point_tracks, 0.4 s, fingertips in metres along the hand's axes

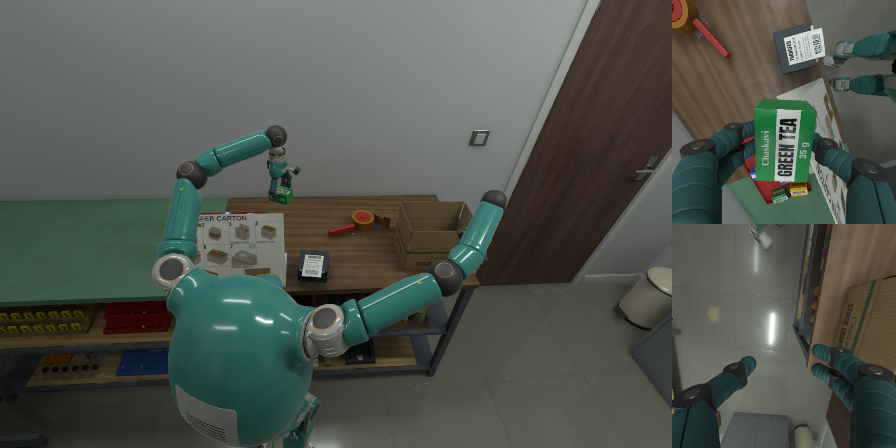R 451 111 1181, -5 75 66, -23 -65 72, 60, tips 0 -39 146, 12 38 146, -12 38 146. L -209 -114 1315, -5 76 65, -36 60 -72, 47, tips 0 32 145, 12 -32 146, -12 -32 146. Base. Camera 1135, 4 -75 -66
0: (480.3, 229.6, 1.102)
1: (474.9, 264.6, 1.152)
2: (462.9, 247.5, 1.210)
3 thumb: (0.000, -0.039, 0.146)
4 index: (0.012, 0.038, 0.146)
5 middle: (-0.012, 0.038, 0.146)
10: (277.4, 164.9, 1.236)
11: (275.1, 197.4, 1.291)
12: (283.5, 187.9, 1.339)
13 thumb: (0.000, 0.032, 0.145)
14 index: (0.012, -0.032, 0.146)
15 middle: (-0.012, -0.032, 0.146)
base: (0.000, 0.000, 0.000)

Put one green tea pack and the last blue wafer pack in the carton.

0: (480.4, 229.8, 1.101)
1: (475.1, 264.7, 1.152)
2: (463.0, 247.5, 1.210)
3 thumb: (0.000, -0.040, 0.146)
4 index: (0.012, 0.038, 0.147)
10: (277.5, 164.9, 1.236)
11: (276.2, 196.2, 1.296)
12: (282.7, 188.9, 1.333)
13 thumb: (0.000, 0.021, 0.143)
14 index: (0.012, -0.023, 0.145)
15 middle: (-0.012, -0.023, 0.144)
base: (-0.015, 0.016, 0.230)
